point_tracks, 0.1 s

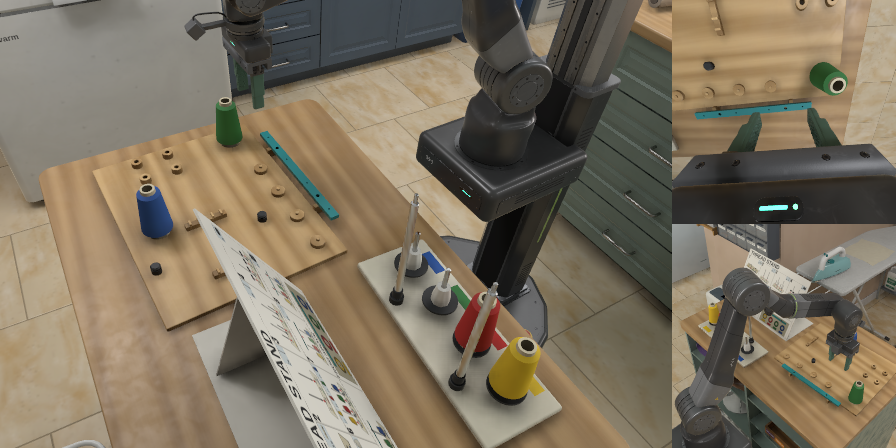R -163 -249 1054, -3 69 72, -51 -63 58, 60. Base. Camera 764, 4 -70 -72
0: (243.9, 32.0, 0.967)
1: (258.3, 102.2, 1.030)
2: (240.5, 81.4, 1.077)
base: (0.000, 0.000, 0.000)

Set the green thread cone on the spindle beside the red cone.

0: (227.0, 28.8, 1.002)
1: (241.8, 96.9, 1.065)
2: (225.2, 76.9, 1.112)
